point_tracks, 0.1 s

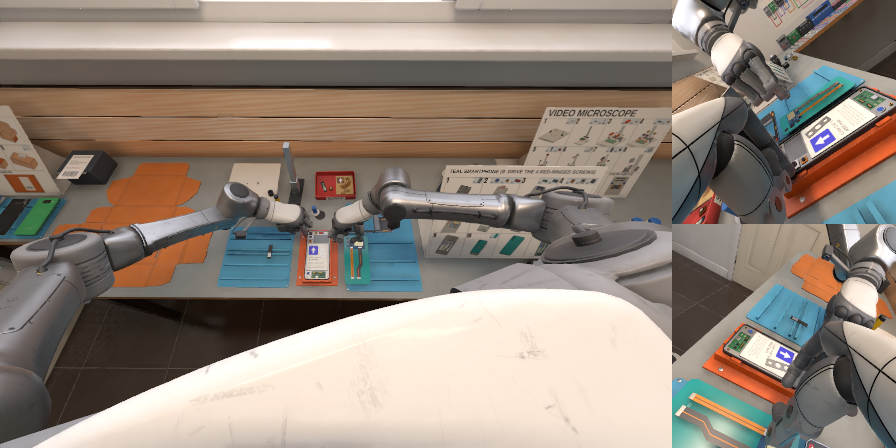R 32 53 744, -1 65 76, -100 -1 0, 9, tips 17 33 122, 18 69 124, 7 47 80, -11 43 71. L -105 30 791, 30 47 83, -95 14 27, 0, tips 23 -48 87, 18 -56 136, 6 -47 80, -11 -44 71. Base. Head -18 60. Camera 744, 0 -50 -87
0: (347.3, 213.5, 0.653)
1: (350.5, 240.7, 0.744)
2: (340.8, 240.6, 0.744)
3: (0.017, 0.033, 0.122)
4: (0.018, 0.069, 0.124)
5: (0.007, 0.047, 0.080)
6: (-0.011, 0.043, 0.071)
10: (284.7, 213.6, 0.692)
11: (299.5, 232.9, 0.794)
12: (305.2, 232.0, 0.789)
13: (0.023, -0.048, 0.087)
14: (0.018, -0.056, 0.136)
15: (0.006, -0.047, 0.080)
16: (-0.011, -0.044, 0.071)
base: (0.000, 0.000, 0.000)
head: (-0.315, 1.046)

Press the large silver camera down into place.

0: (347.3, 213.5, 0.653)
1: (350.5, 240.7, 0.744)
2: (340.7, 240.6, 0.744)
10: (284.3, 212.4, 0.687)
11: (299.2, 232.0, 0.789)
12: (305.0, 231.1, 0.784)
14: (0.019, -0.052, 0.135)
head: (-0.313, 1.046)
